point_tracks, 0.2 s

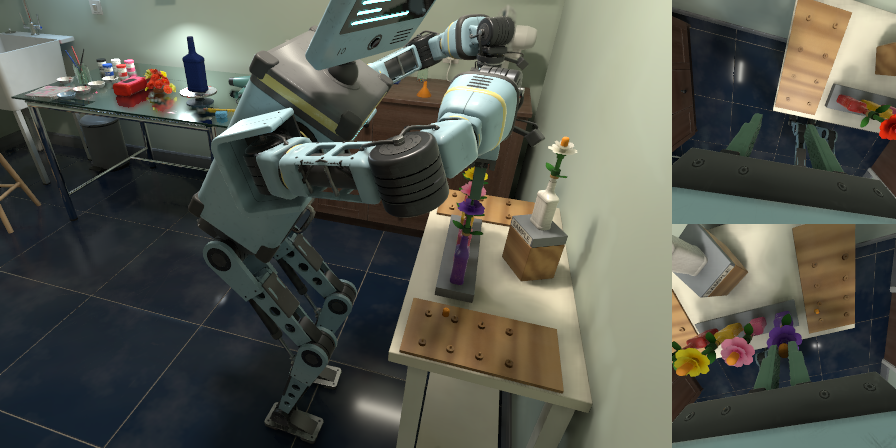R 285 -67 915, -1 85 53, -32 50 -81, 13. L 407 -318 1266, -1 84 54, -31 51 -80, 60. Base. Camera 1479, 1 -84 -55
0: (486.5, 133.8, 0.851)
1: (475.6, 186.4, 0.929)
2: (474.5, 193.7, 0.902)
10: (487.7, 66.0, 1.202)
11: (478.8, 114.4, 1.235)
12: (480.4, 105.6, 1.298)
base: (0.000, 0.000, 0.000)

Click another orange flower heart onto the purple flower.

0: (485.1, 135.8, 0.854)
1: (474.1, 189.5, 0.926)
2: (473.4, 193.9, 0.909)
10: (487.7, 65.9, 1.201)
11: (478.8, 114.4, 1.234)
12: (480.4, 105.6, 1.298)
